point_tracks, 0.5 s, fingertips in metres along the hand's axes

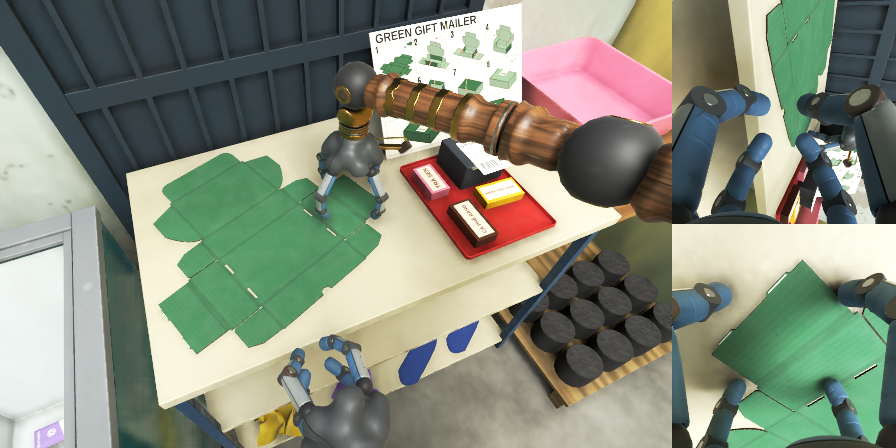R 33 -71 938, -1 63 78, -71 54 -45, 139, tips 0 -78 179, 79 0 179, 1 81 179, -79 0 179. L -32 223 640, -36 -40 84, -77 -39 -51, 44, tips 0 32 179, 32 0 179, 0 -32 179, -32 0 179. Base. Camera 1530, 0 -62 -78
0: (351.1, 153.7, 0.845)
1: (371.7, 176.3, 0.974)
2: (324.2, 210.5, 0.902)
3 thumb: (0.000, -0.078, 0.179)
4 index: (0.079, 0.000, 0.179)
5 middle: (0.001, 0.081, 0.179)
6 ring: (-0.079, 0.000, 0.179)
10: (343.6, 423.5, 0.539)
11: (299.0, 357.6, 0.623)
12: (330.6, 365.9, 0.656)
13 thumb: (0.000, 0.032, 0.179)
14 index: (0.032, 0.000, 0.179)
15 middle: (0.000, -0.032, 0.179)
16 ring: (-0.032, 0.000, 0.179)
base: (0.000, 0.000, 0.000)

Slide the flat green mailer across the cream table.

0: (350.7, 155.9, 0.848)
1: (368.2, 180.1, 0.970)
2: (329.2, 209.0, 0.914)
3 thumb: (0.000, -0.064, 0.179)
4 index: (0.064, 0.000, 0.179)
5 middle: (0.000, 0.066, 0.179)
6 ring: (-0.065, 0.000, 0.179)
10: (343.4, 423.4, 0.539)
11: (298.7, 357.5, 0.624)
12: (330.5, 365.9, 0.657)
14 index: (0.032, 0.000, 0.178)
15 middle: (0.000, -0.032, 0.178)
16 ring: (-0.032, 0.000, 0.178)
